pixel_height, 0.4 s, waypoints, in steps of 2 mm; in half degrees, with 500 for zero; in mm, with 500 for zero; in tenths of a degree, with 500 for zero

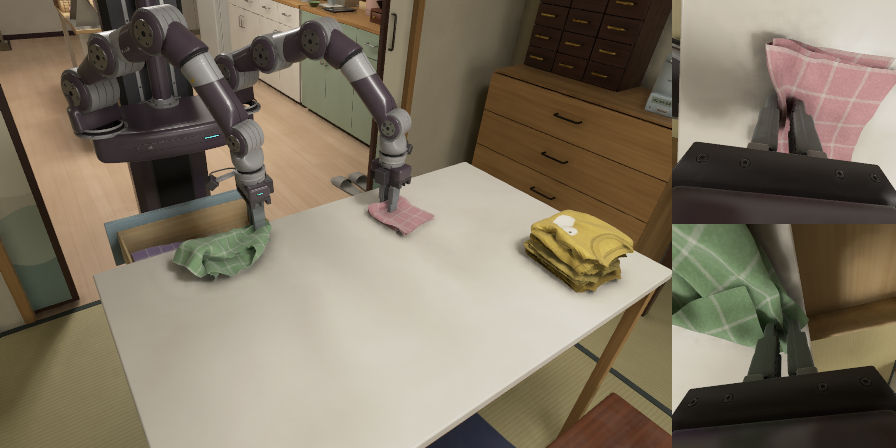R -165 614 914, 6 100 5, -50 -1 87, 14. L 164 625 1034, 3 100 -3, 71 -4 -70, 17. Base. Camera 1420, 2 56 83, 100 -4 0

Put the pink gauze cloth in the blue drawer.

R256220405500500499514 L389205397500500500491 B500500500
